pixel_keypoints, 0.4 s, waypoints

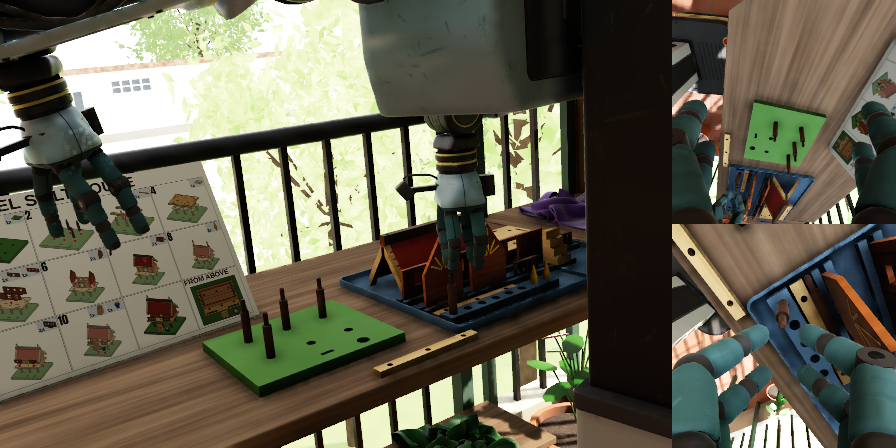R 191 51 983, 11 97 23, -4 -23 97, 21, tips 19 -19 131, 19 19 131, -19 18 131, -19 -18 131. L -272 1 738, 25 89 37, -73 -8 68, 112, tips 19 66 131, 19 -66 131, -19 -66 131, -19 66 131. Base. Camera 398, -11 -97 -23

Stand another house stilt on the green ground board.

R621474510629596507623582511i500500500m500500500r500500500 L217350500235493498289508502i500500500m500500500r500501500 B500500500
